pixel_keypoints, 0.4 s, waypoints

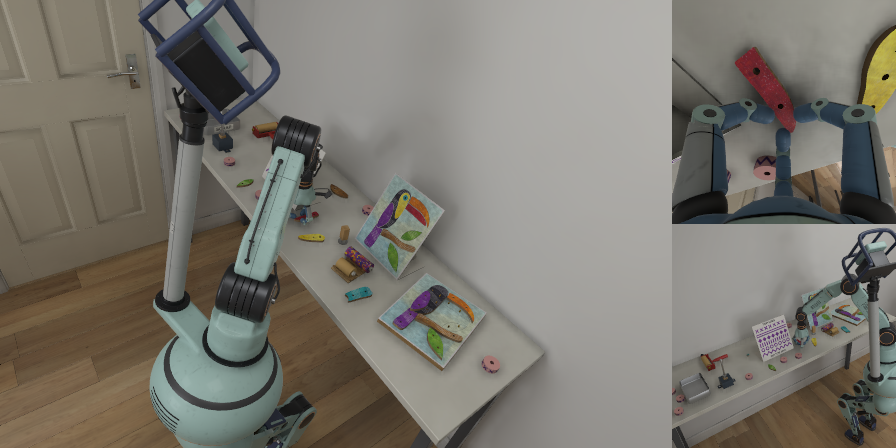R -130 -19 1527, -14 75 64, -43 54 -73, 24, tips 0 -20 132, 18 10 133, -17 8 132. Base. Camera 981, 15 -76 -63

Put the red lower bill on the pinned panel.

R471448445474473460469480473t500501499i495498497m503500499 B500500500
